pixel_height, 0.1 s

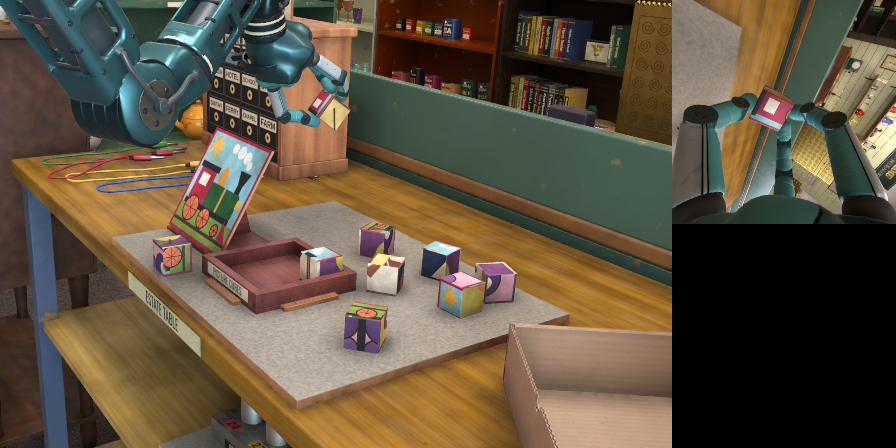R 0 196 1143, 60 55 58, 57 -80 17, 32, tips 0 -44 153, 13 7 153, -12 7 153. Base. Camera 406, 1 33 95, 100 -4 0

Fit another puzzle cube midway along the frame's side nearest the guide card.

R325089218492477478485t500507499i499499500m503498499 B500500500
